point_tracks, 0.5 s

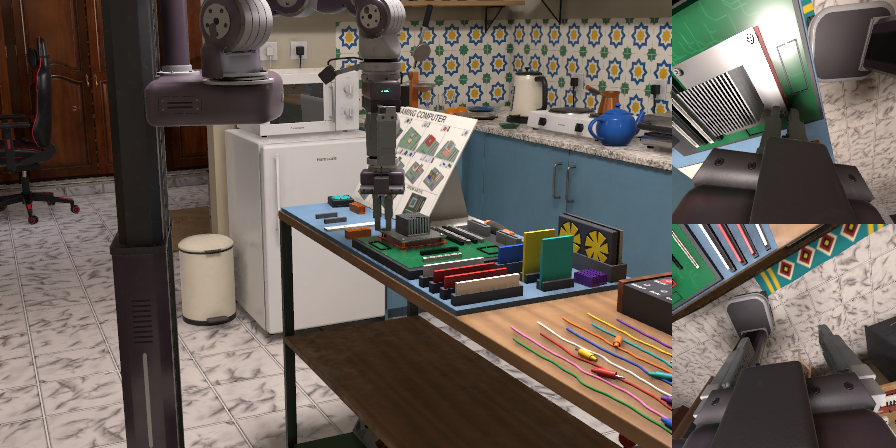R 75 -119 1401, 1 97 24, 13 23 -96, 94. L 105 1 1865, 2 97 23, -99 -1 14, 13. Base. Camera 512, -1 -97 -24
0: (379.6, 80.0, 1.372)
1: (373.5, 147.3, 1.456)
2: (385.8, 157.7, 1.346)
10: (381.7, 170.5, 1.837)
11: (374.8, 223.4, 1.867)
12: (389.5, 223.5, 1.863)
base: (0.000, 0.000, 0.000)

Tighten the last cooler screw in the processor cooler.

0: (379.6, 79.9, 1.373)
1: (373.6, 147.2, 1.456)
2: (386.0, 157.5, 1.346)
10: (380.9, 171.0, 1.838)
11: (377.8, 225.5, 1.853)
12: (384.7, 222.4, 1.880)
